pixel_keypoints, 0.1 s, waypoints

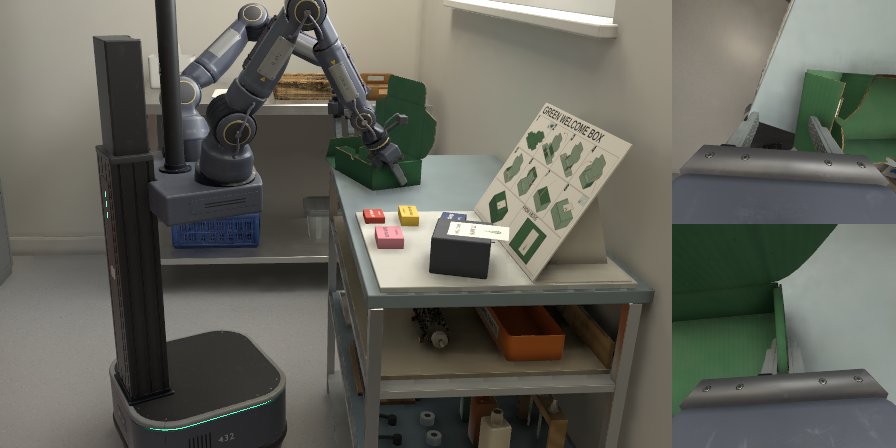R 176 -122 1929, 49 71 51, 43 31 -85, 9. L 26 -266 2198, 4 98 21, 43 17 -89, 71. Base. Camera 554, 2 -94 -34

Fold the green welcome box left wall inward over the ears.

R543383501561431500565434503 L506313499517371492502372496 B500500500
